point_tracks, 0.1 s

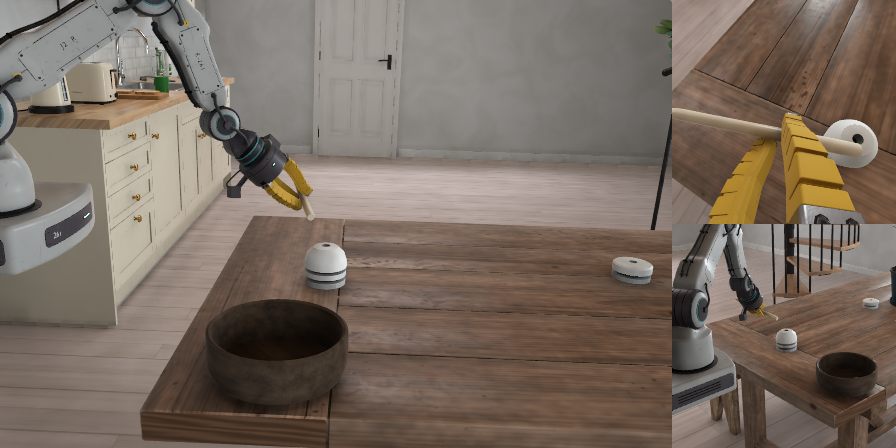R -76 -55 1336, 60 57 55, 59 15 -80, 17. Camera 490, 3 -96 -29
0: (262.0, 162.1, 1.270)
1: (294.9, 196.4, 1.351)
2: (304.3, 198.4, 1.321)

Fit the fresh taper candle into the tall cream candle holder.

0: (260.6, 165.3, 1.254)
1: (301.6, 193.7, 1.328)
2: (305.9, 196.7, 1.309)
